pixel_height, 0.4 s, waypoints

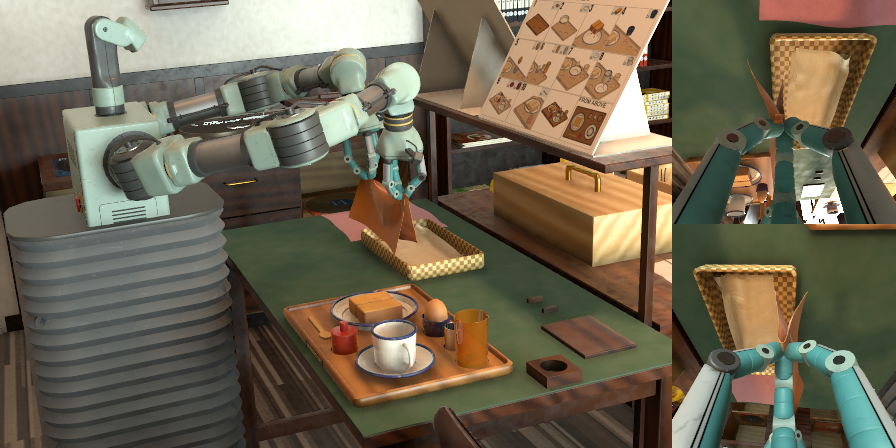R 104 517 1843, 1 98 20, -98 -3 19, 0, tips 0 -9 145, 7 5 145, -4 2 144. L 42 517 2027, 14 98 -15, 66 3 75, 0, tips 0 8 147, 6 -5 147, -5 -2 147. Base. Camera 702, -2 30 95, 100 6 0

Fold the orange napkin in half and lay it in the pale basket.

R415195172497500503500t500504498i495497497m503498498 L381175172501500504500t500492496i492506495m509505495 B500500500
